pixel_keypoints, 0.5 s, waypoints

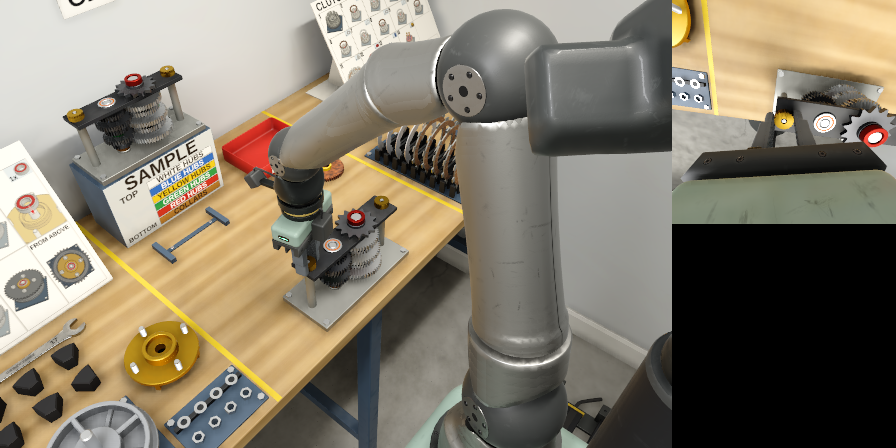R -48 62 921, 3 71 70, 46 -63 62, 27. Base. Camera 816, -3 -72 -70

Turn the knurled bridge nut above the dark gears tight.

R465476500463572496478537504 B500500500
